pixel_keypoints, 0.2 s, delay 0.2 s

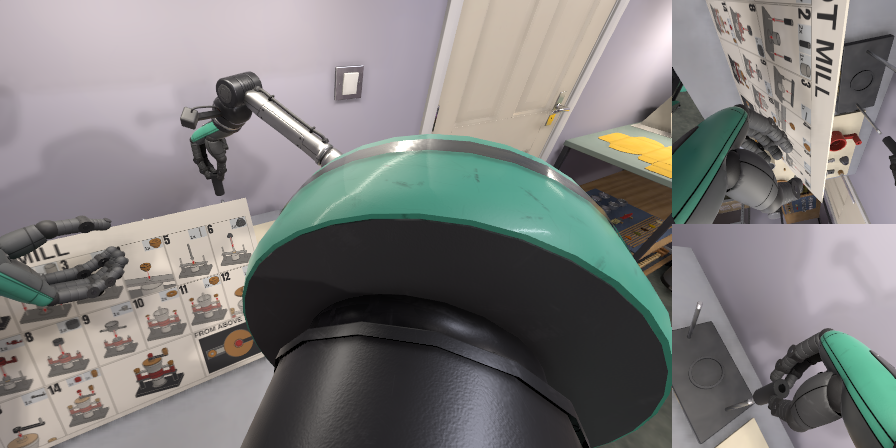R -275 -115 687, -4 78 63, -86 -34 37, 13, tips 15 32 124, 25 60 126, 6 60 125, -10 43 56, -22 41 51. L -312 23 406, 53 -36 77, 8 -88 -47, 30, tips 15 -24 124, 21 -69 126, 4 -69 125, -12 -70 122, -28 -72 109. Base. Head -73 38. Camera 566, 4 -78 -62

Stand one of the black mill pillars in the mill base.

R368354509384432511378428504t500512497i499495499m500493497r500500500l501499500 L144594499262498497274549502t500500500i500501500m500500500l500500500 B500500500
